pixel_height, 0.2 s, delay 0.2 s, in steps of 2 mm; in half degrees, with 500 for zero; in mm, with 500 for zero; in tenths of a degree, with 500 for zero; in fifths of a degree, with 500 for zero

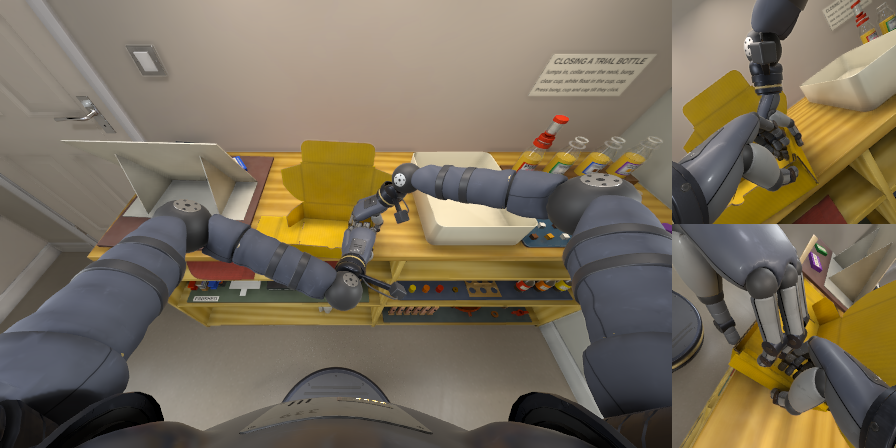R 96 580 428, 14 99 -1, -99 14 9, 28, tips 15 25 124, 21 68 125, 4 68 125, -12 66 122, -28 66 109. L 89 538 353, 21 85 48, -20 52 -83, 35, tips 15 -22 125, 21 -71 125, 4 -71 125, -12 -72 121, -28 -74 109. Base. Head 0 52. Camera 1460, 0 78 62, 100 0 0

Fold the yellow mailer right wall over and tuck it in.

R366231440500500500485t501506499i500501500m500500500l500500500 L366244457500500500499t500499499i500500500m500501500r500500500l500499500 B500500500 E500500
